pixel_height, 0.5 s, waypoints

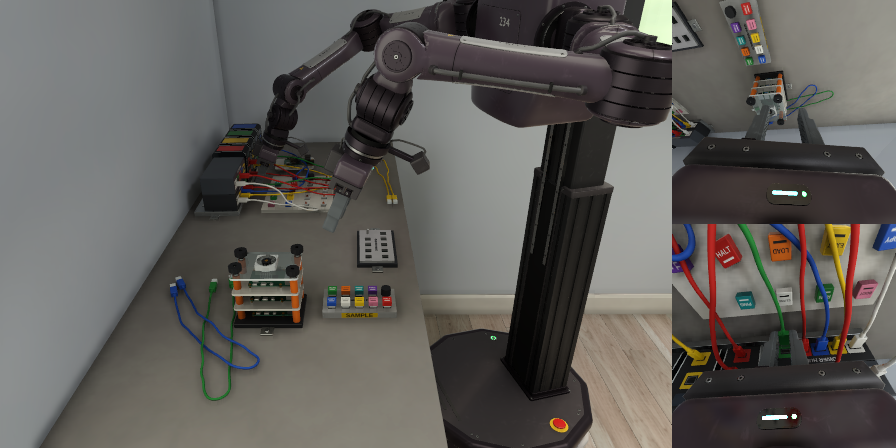R -242 598 1401, -41 91 1, -4 0 -100, 15. L -13 391 761, -37 93 9, -26 -1 -96, 40. Base. Camera 640, -1 47 88, 100 3 0

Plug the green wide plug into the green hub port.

R257179046500500500485 L334216249 B500500500
